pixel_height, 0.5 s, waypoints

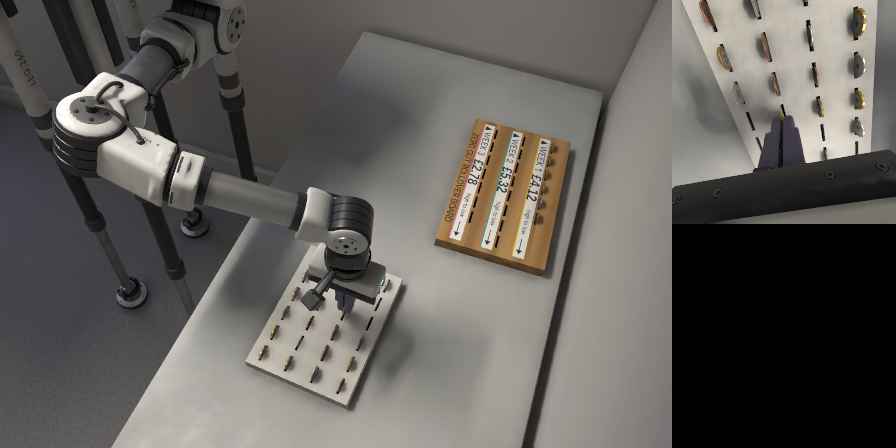R 18 928 509, 0 100 0, -91 0 41, 2. Base. Camera 978, 0 81 59, 100 0 0

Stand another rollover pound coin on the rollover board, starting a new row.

R388248100500499500498 B500500500
